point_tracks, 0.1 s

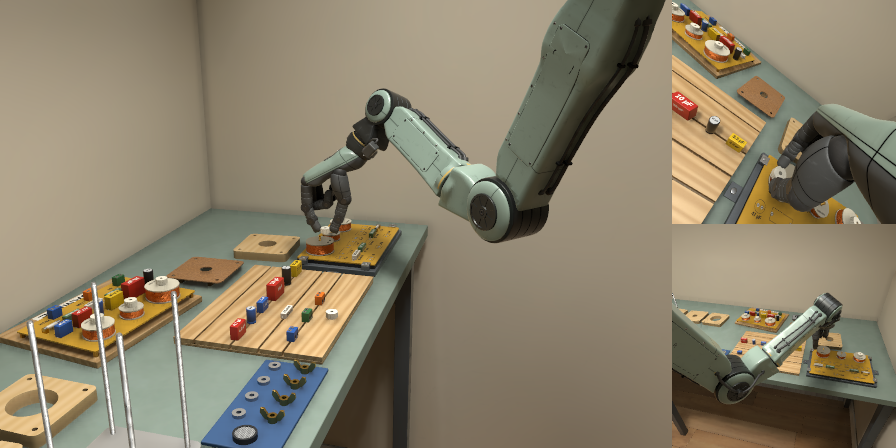R -21 1 1340, 1 96 30, -96 -7 28, 6, tips 20 39 148, 21 74 150, 8 52 81, -13 50 72. Camera 503, -1 -95 -30
0: (323.6, 165.2, 1.305)
1: (330.7, 223.8, 1.337)
2: (318.7, 222.8, 1.344)
3: (0.020, 0.039, 0.148)
4: (0.021, 0.074, 0.150)
5: (0.008, 0.052, 0.081)
6: (-0.013, 0.050, 0.072)

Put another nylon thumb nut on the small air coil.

0: (326.3, 160.2, 1.351)
1: (331.8, 216.7, 1.384)
2: (322.7, 216.0, 1.390)
3: (0.020, 0.043, 0.148)
4: (0.021, 0.070, 0.149)
